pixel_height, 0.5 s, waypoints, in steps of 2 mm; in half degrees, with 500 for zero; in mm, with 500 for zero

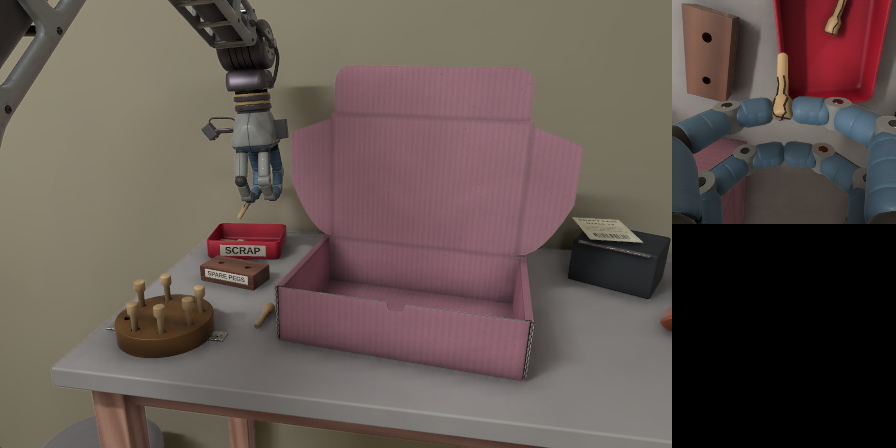R -121 243 855, 8 99 -7, 12 6 99, 9, tips 18 -13 131, 18 12 131, -18 6 130, -18 -7 131. Camera 1130, 0 31 95, 100 -1 0

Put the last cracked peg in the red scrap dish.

R280208428508477511491t500503498i499495498m500497498r500503498
